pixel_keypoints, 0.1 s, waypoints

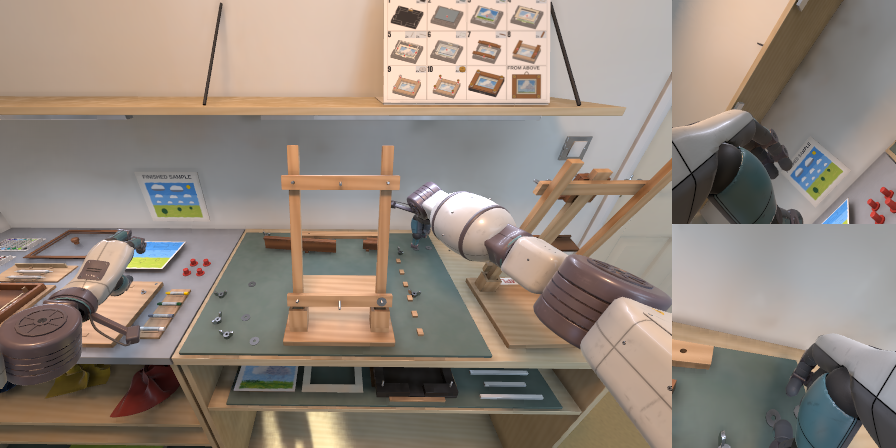R 301 67 986, 0 86 50, 51 -43 74, 19, tips 24 30 133, 25 86 135, 9 54 93. L -474 92 619, -37 15 92, -8 98 -19, 50, tips 21 -23 153, 34 -93 155, 9 -93 154. Base. Head 0 30. Camera 1442, 0 -87 -50

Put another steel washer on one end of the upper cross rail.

R585492510578536514580530506t500499500i499501500m500500500 L274557500291583499299534501t500500500m500499500 B500500500 E498502
